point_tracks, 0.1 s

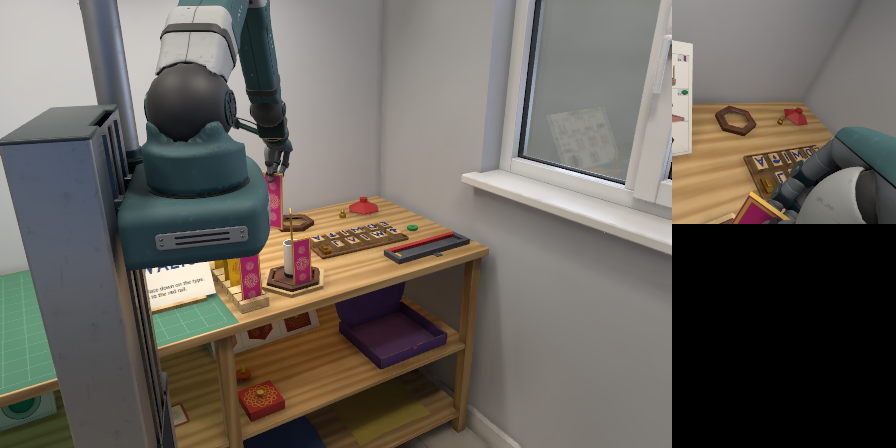R -162 -122 1356, -22 85 47, 42 -35 84, 0, tips 16 39 124, 22 53 125, 5 53 125. Base. Camera 729, -1 -93 -37
0: (280.3, 132.2, 1.299)
1: (270.1, 176.7, 1.348)
2: (274.1, 174.5, 1.365)
3: (0.016, 0.039, 0.124)
4: (0.022, 0.053, 0.125)
5: (0.005, 0.053, 0.125)
base: (0.000, 0.000, 0.000)

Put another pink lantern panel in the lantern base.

0: (281.8, 119.6, 1.300)
1: (271.6, 164.6, 1.348)
2: (275.6, 162.6, 1.365)
3: (0.016, 0.053, 0.119)
4: (0.020, 0.044, 0.121)
5: (0.005, 0.046, 0.122)
